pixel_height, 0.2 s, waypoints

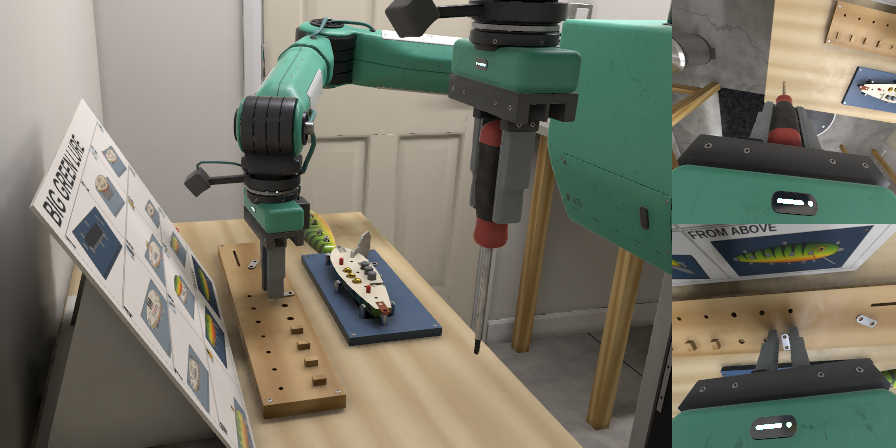R -71 368 778, 0 100 0, -37 0 93, 15. L 133 157 501, 1 100 0, -26 0 96, 29. Base. Camera 387, 1 34 94, 100 -3 0

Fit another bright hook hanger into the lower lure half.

R272287013500500500500 L495199230500500500490 B500500500
